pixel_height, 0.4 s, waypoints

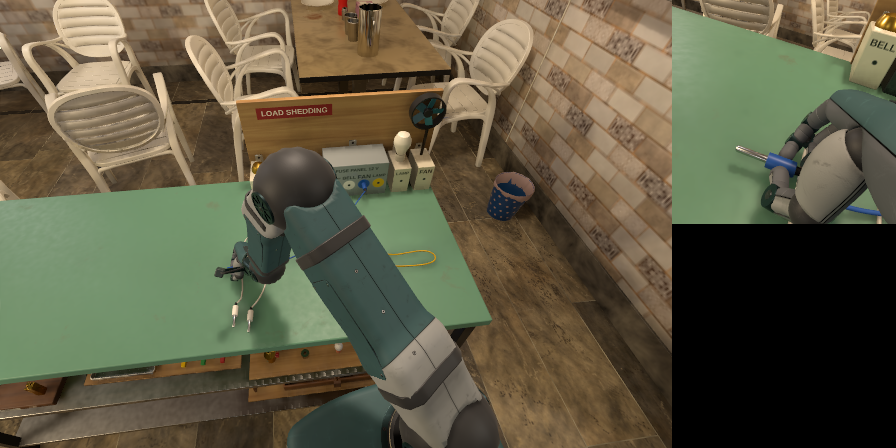R -280 758 500, -50 86 -5, -15 -3 99, 1, tips 17 34 106, 19 56 107, 7 44 65. Base. Head -15 49. Camera 769, 0 75 66, 100 0 0

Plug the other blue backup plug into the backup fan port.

R250255046493516501499t502513494i503489493m500501498 B500500500
